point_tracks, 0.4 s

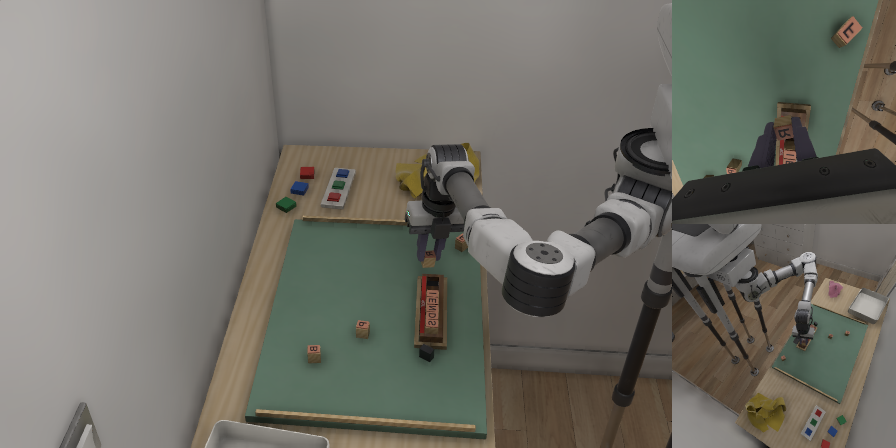R 186 59 1568, -7 77 64, 98 -5 17, 23. Base. Camera 1980, -4 -78 -62
0: (437.3, 205.8, 1.492)
1: (417.7, 253.2, 1.564)
2: (438.2, 252.0, 1.572)
base: (0.000, 0.000, 0.000)

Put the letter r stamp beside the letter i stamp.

0: (447.8, 225.5, 1.456)
1: (429.2, 271.0, 1.533)
2: (439.3, 272.8, 1.532)
